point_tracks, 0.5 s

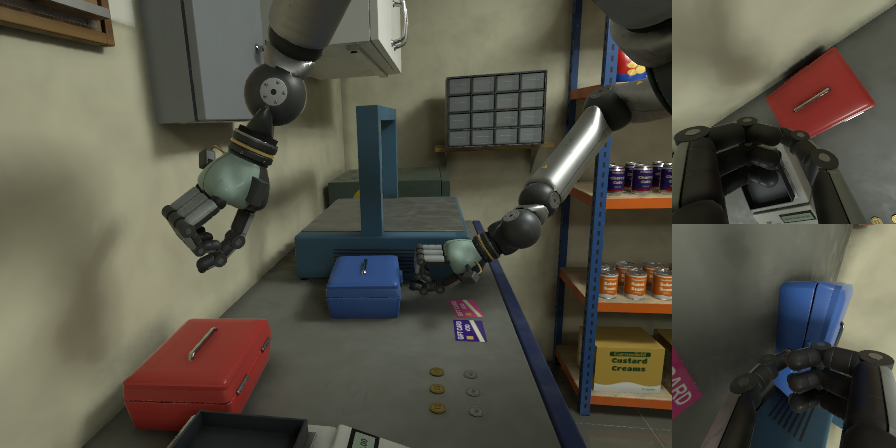R 172 128 941, -79 51 34, -60 -75 -28, 0, tips 0 0 145, 23 11 108, 0 11 109, -23 11 108. L -173 47 592, -42 90 14, 66 19 73, 0, tips 0 0 145, 23 -11 108, 0 -11 108, -23 -11 108. Camera 385, -6 -97 -22
0: (466.9, 256.3, 0.900)
1: (418.8, 287.2, 0.944)
2: (413.6, 280.4, 0.938)
3: (0.000, 0.000, 0.145)
4: (0.023, 0.011, 0.108)
5: (0.000, 0.011, 0.109)
6: (-0.023, 0.011, 0.108)
10: (239.5, 176.1, 0.575)
11: (211.2, 259.6, 0.599)
12: (198.0, 257.6, 0.585)
13: (0.000, 0.000, 0.145)
14: (0.023, -0.011, 0.108)
15: (0.000, -0.011, 0.108)
16: (-0.023, -0.011, 0.108)

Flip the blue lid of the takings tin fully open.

0: (460.9, 256.2, 0.900)
1: (413.1, 287.1, 0.944)
2: (407.9, 280.4, 0.938)
5: (0.000, 0.012, 0.108)
10: (239.4, 176.1, 0.575)
11: (211.2, 259.7, 0.599)
12: (198.0, 257.7, 0.585)
14: (0.023, -0.011, 0.109)
16: (-0.023, -0.011, 0.109)
